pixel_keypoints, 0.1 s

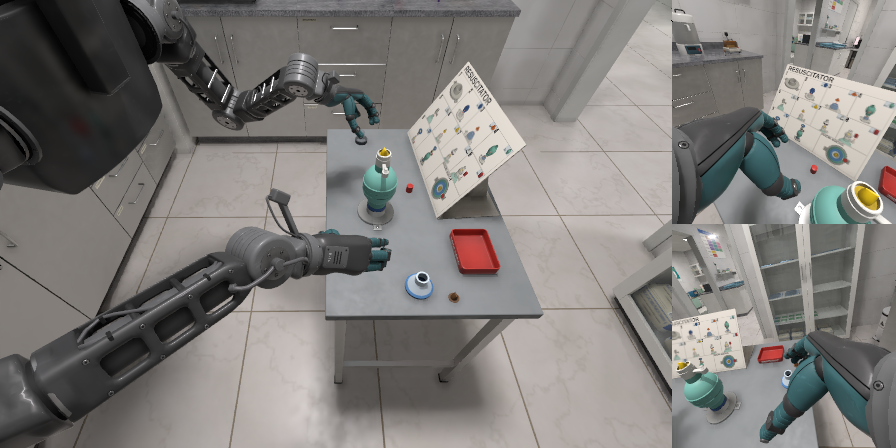R 33 31 613, 15 -8 99, 98 17 -13, 96, tips 15 -13 123, 21 105 124, 4 106 125, -12 107 121. L 82 -262 877, 50 75 43, -52 66 -55, 60, tips 15 -10 124, 24 -85 125, 6 -86 125, -10 -40 66. Base. Camera 748, 0 -63 -78

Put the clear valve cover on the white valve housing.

R509538500t500500500i499501500m500500500r500500500 L513290562520361572534344561t500496500i500501500m500501500r500500500 B500500500
